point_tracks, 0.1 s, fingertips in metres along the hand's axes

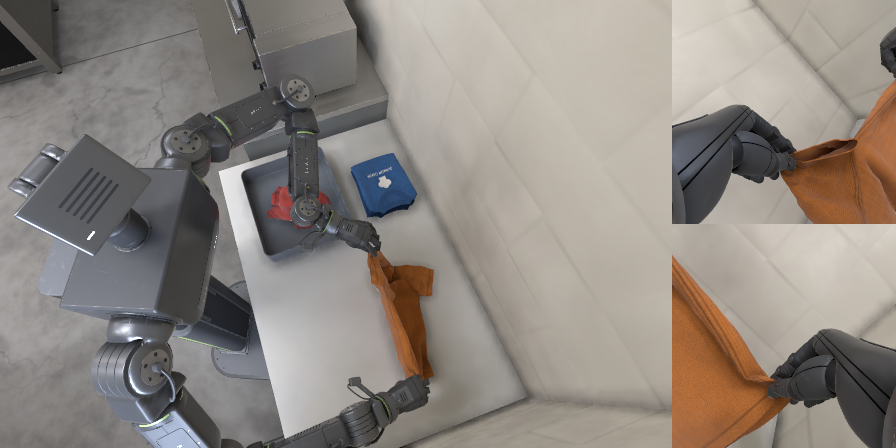R 199 384 911, 46 17 87, 78 -55 -30, 0, tips 14 33 106, 18 44 106, 3 42 106, -11 38 103, -23 39 92. L 92 70 949, 55 49 68, -76 -5 65, 0, tips 12 -38 104, 19 -46 106, 3 -44 105, -10 -39 102, -23 -40 92. Base. Camera 1208, -5 -40 -92
0: (401.5, 390.8, 0.806)
1: (412.8, 381.5, 0.914)
2: (419.6, 378.0, 0.908)
3 thumb: (0.014, 0.033, 0.106)
4 index: (0.018, 0.044, 0.106)
5 middle: (0.003, 0.042, 0.106)
6 ring: (-0.011, 0.038, 0.103)
7 little: (-0.023, 0.039, 0.092)
10: (346.2, 227.9, 0.868)
11: (367.8, 250.0, 0.956)
12: (374.3, 250.8, 0.943)
13 thumb: (0.012, -0.038, 0.104)
14 index: (0.019, -0.046, 0.106)
15 middle: (0.003, -0.044, 0.105)
16 ring: (-0.010, -0.039, 0.102)
17 little: (-0.023, -0.040, 0.092)
base: (0.000, 0.000, 0.000)

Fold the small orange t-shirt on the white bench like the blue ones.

0: (391.5, 394.1, 0.828)
1: (400.9, 385.5, 0.937)
2: (407.5, 381.8, 0.933)
3 thumb: (0.022, 0.085, 0.067)
4 index: (0.013, 0.012, 0.086)
5 middle: (0.005, 0.026, 0.097)
6 ring: (-0.011, 0.039, 0.102)
10: (338.4, 235.7, 0.889)
11: (357.5, 256.8, 0.981)
12: (363.8, 258.1, 0.968)
13 thumb: (0.021, -0.084, 0.067)
14 index: (0.015, -0.017, 0.089)
15 middle: (0.005, -0.028, 0.096)
